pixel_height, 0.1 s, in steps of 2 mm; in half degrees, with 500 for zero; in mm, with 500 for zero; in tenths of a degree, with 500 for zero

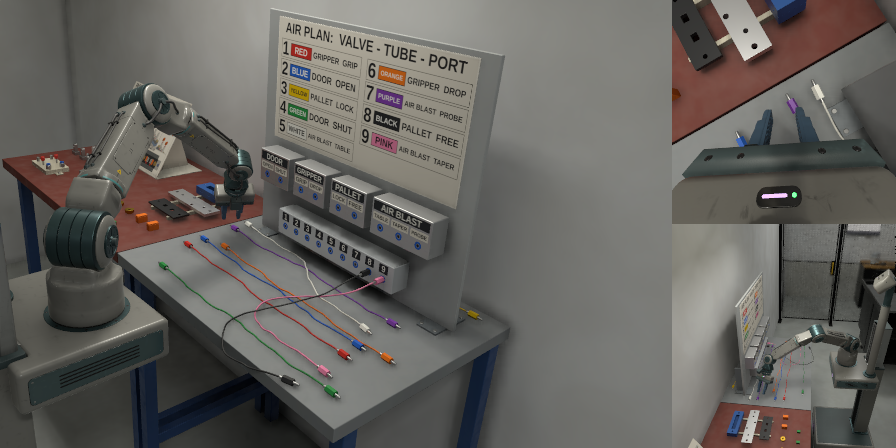R -256 772 1794, -15 87 47, 95 0 31, 33. Base. Camera 1686, 3 40 92, 100 -8 0

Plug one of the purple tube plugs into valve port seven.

R229215453501500500500 B500500500
